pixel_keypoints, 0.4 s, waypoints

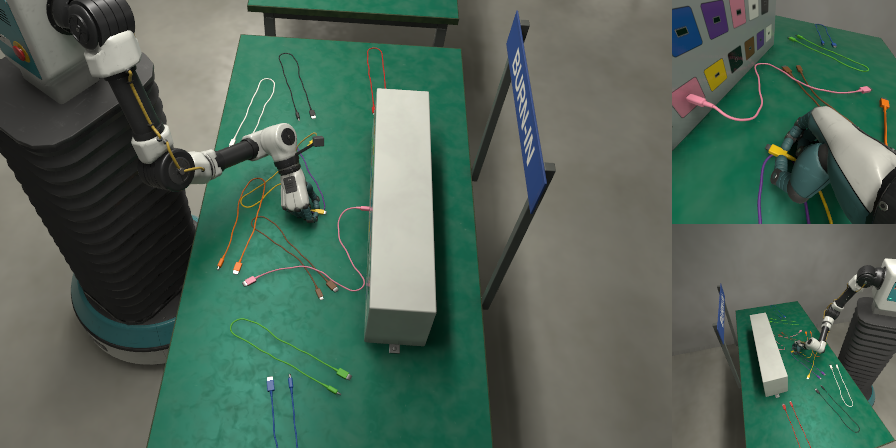R -50 -25 1662, 45 54 71, -8 82 -57, 2, tips 19 33 107, 19 55 108, 7 45 64, -10 42 57, -21 41 52. Base. Camera 1344, 3 -57 -82

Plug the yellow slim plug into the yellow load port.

R458440491481478490480483493t501519487i505478484m500500499r500500500l500500500 B500500500
